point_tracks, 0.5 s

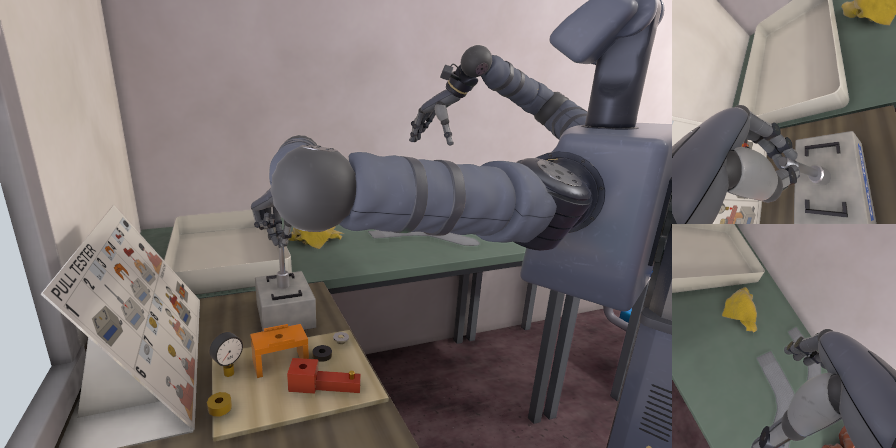R 261 -232 1118, 1 95 32, -70 -22 68, 96, tips 15 -12 123, 21 106 124, 4 106 125, -13 107 122, -28 104 102. L -120 34 887, 1 95 31, 66 22 -72, 3, tips 18 -38 124, 23 -57 125, 6 -55 125, -10 -40 61, -21 -39 55. Base. Camera 505, -1 -95 -32
0: (432.9, 92.5, 1.080)
1: (448.8, 140.1, 1.078)
2: (412.5, 136.8, 1.157)
3: (0.015, -0.012, 0.123)
4: (0.021, 0.106, 0.124)
5: (0.004, 0.106, 0.125)
6: (-0.013, 0.107, 0.122)
7: (-0.028, 0.104, 0.102)
10: (276.8, 184.5, 0.850)
11: (283.1, 239.7, 0.879)
12: (277.1, 237.1, 0.895)
13: (0.018, -0.038, 0.124)
14: (0.023, -0.057, 0.125)
15: (0.006, -0.055, 0.125)
16: (-0.010, -0.040, 0.061)
17: (-0.021, -0.039, 0.055)
base: (0.000, 0.000, 0.000)

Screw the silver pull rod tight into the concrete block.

0: (433.1, 92.5, 1.080)
1: (449.0, 140.0, 1.079)
2: (412.7, 136.7, 1.157)
10: (276.4, 184.7, 0.849)
11: (278.3, 240.2, 0.878)
12: (280.6, 237.0, 0.897)
13: (0.015, -0.050, 0.119)
14: (0.022, -0.050, 0.122)
15: (0.006, -0.049, 0.122)
16: (-0.010, -0.041, 0.057)
17: (-0.021, -0.040, 0.052)
